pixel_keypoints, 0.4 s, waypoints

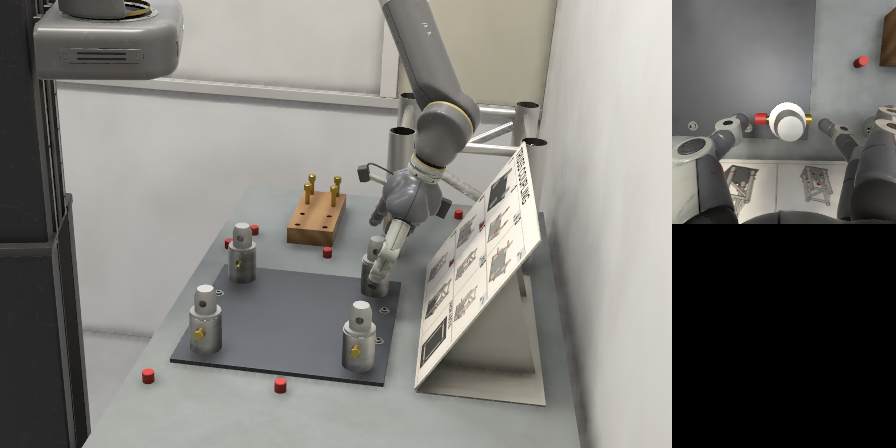R 78 62 1592, -38 82 43, 15 -41 90, 96, tips 0 -61 176, 30 121 160, 0 59 178, -30 125 157. Base. Camera 775, 4 -91 -41

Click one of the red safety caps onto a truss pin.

R568479505536587503543541506t500500500i500504496m500500500r500500500 B500500500
